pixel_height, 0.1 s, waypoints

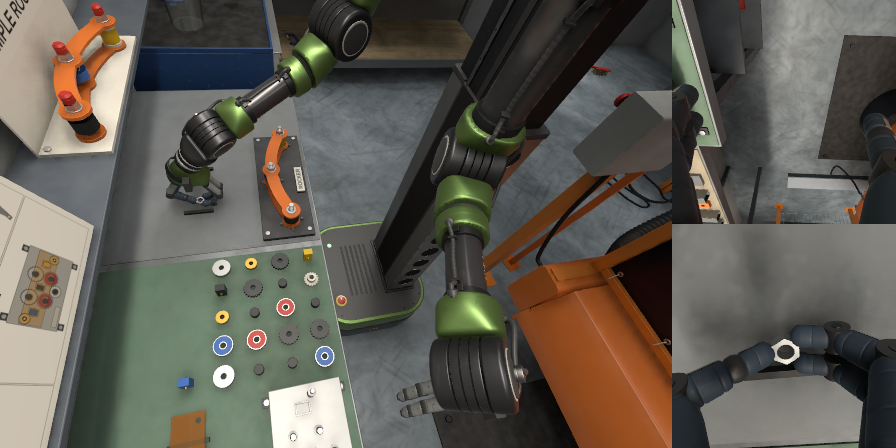R -265 696 473, 0 100 0, 98 0 18, 12, tips 0 -15 129, 12 13 131, -12 14 130. L 257 572 32, -1 100 -9, 99 2 13, 126, tips 0 75 145, 12 -74 147, -12 -74 147. Base. Camera 702, 10 84 53, 99 -12 0

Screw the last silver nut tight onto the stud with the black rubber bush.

R201199016500499500488t500503499i500498499m500498499 L447396130 B500500500
